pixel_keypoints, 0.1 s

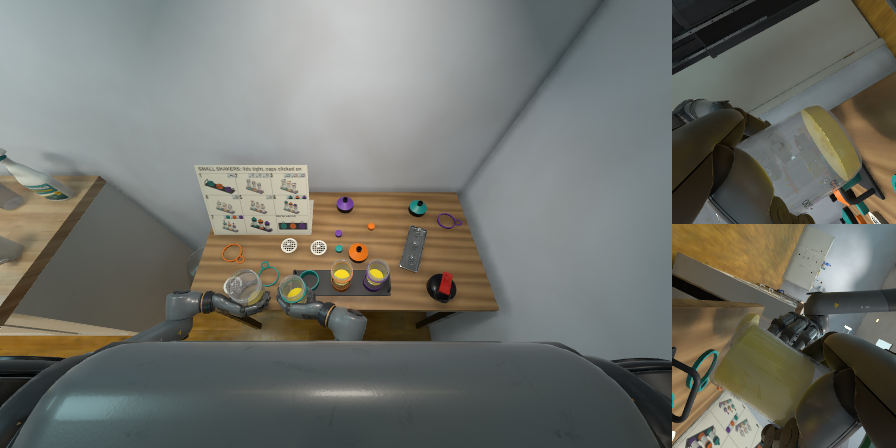R -134 202 704, -42 -58 69, -90 38 -23, 26, tips 18 22 122, 25 67 123, 6 62 121, -15 69 120. L -250 223 743, 69 -46 56, -69 -65 32, 51, tips 20 -9 122, 27 -81 124, 6 -72 127, -15 -77 120. Base. Head 0 58. Camera 1655, 0 -53 -85

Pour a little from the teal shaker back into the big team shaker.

R466662457458607465449613469t502529492i499482496m500500500r500497500 L390635499419589496430608503t501456490i498519498m500528491r500504500 B500500500
